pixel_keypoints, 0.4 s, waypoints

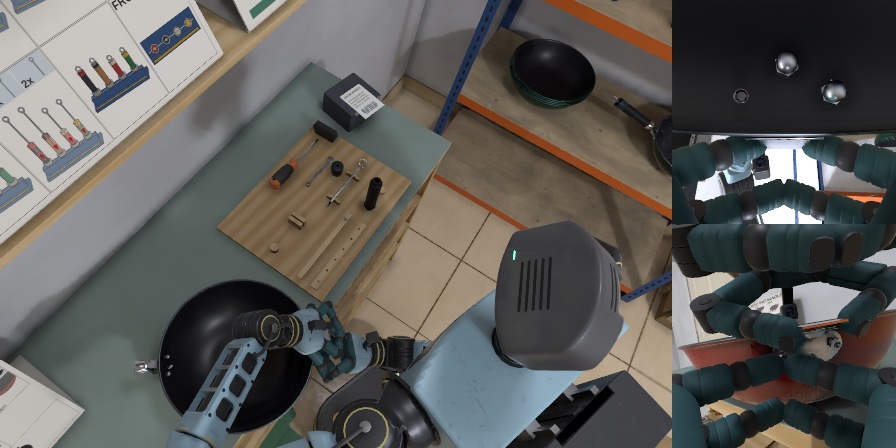R -54 272 1021, -92 -10 -39, -16 -80 58, 0, tips 19 -7 109, 19 8 109, -19 6 111, -19 -7 112. L 4 228 1011, 64 19 74, -22 -88 42, 20, tips 19 18 108, 19 -18 108, -19 -5 107, -19 5 107. Base. Camera 1090, 9 -46 -88

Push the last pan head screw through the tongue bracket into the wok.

R523690498472697498471683498t500503497i500494496m500498499r500502499 L461657501500651498502669504t500492494i500514491m500512490r500488490 B500501500
